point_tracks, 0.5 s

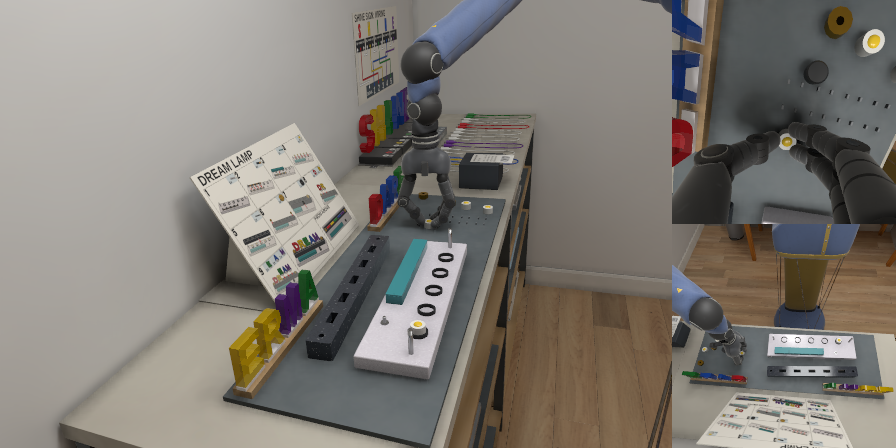R 219 -14 1265, 9 92 38, 97 0 -23, 10, tips 0 -16 175, 15 15 176, -15 18 177. Base. Camera 1392, -9 -92 -39
0: (425.1, 169.2, 1.219)
1: (420.1, 217.2, 1.269)
2: (432.8, 217.1, 1.262)
3: (0.000, -0.016, 0.175)
4: (0.015, 0.015, 0.176)
5: (-0.015, 0.018, 0.177)
base: (0.000, 0.000, 0.000)

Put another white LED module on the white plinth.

0: (424.7, 162.9, 1.207)
1: (421.9, 211.6, 1.255)
2: (430.4, 211.5, 1.250)
3: (0.000, 0.003, 0.167)
4: (0.015, 0.002, 0.171)
5: (-0.015, 0.000, 0.170)
